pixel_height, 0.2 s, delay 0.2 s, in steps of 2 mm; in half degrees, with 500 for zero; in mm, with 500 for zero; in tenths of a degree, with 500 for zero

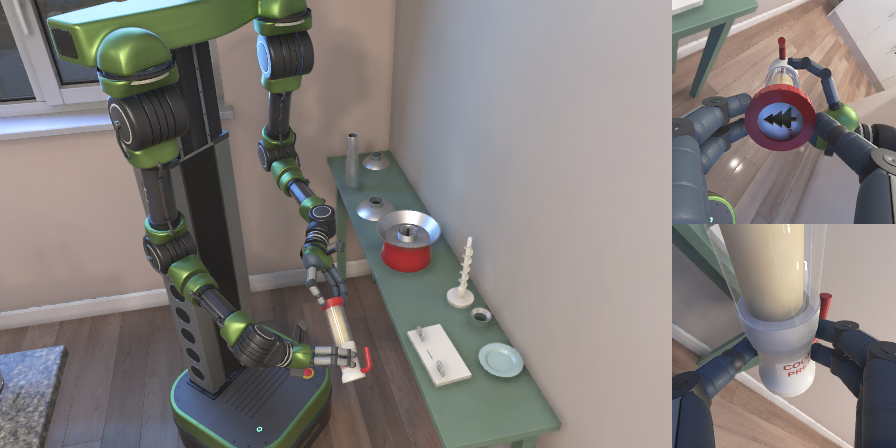R 12 996 830, 97 23 6, 23 -84 -49, 39, tips 0 -29 145, 12 28 146, -12 27 146. L -26 912 950, 29 54 -79, -60 -54 -58, 47, tips 0 31 145, 12 -33 146, -12 -34 146. Base. Camera 1806, -1 58 81, 100 1 0

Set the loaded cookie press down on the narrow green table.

R346360405500500500485t500531488i500473491m500474491 L329300446531558411485t500470489i500526493m500527493 B500500500
